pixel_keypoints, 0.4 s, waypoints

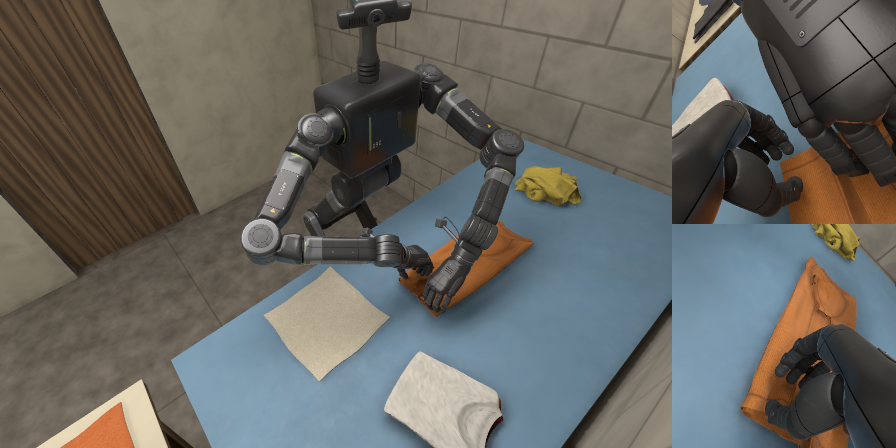R 221 143 1082, 12 70 71, 79 -50 36, 26, tips 15 28 124, 21 69 125, 4 70 125, -13 69 121, -28 72 109. L 278 204 1009, 7 73 68, 79 -45 42, 25, tips 15 -28 124, 21 -67 125, 4 -70 125, -12 -70 121, -28 -72 109. Base. Camera 1712, -9 -72 -69

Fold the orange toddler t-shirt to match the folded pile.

R573536514566582512578567515t500496500i500499500m500499500r500500500l500500500 L603573513604606514591622511t500503500i500498500m500501500r500500500l500500500
